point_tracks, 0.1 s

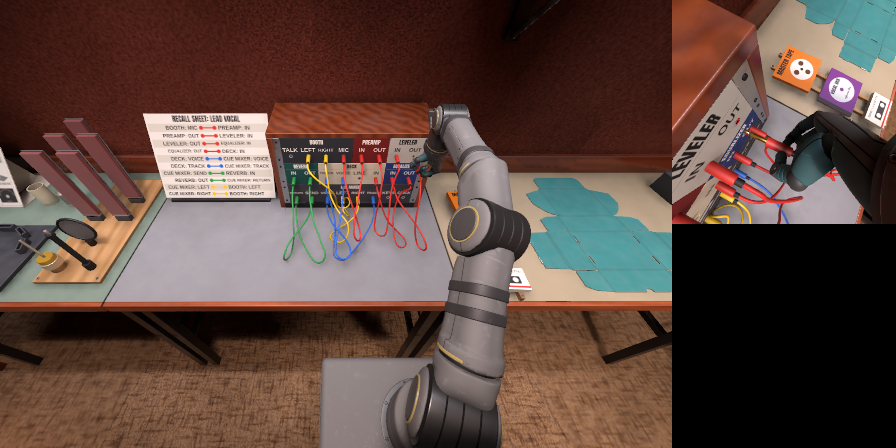R 234 -157 792, -57 21 79, 78 46 44, 0, tips 15 32 89, 15 51 91, 5 38 53. Base. Head 0 49. Camera 710, 0 -66 -75
0: (449.5, 154.0, 0.696)
1: (410.7, 168.8, 0.787)
2: (415.0, 172.4, 0.796)
3: (0.015, 0.032, 0.089)
4: (0.015, 0.051, 0.091)
5: (0.005, 0.038, 0.053)
base: (0.000, 0.000, 0.000)
head: (-0.001, 0.851)

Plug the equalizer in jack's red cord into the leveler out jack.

0: (448.8, 152.6, 0.701)
1: (410.3, 167.4, 0.792)
2: (414.7, 171.1, 0.801)
3: (0.016, 0.036, 0.088)
4: (0.016, 0.046, 0.089)
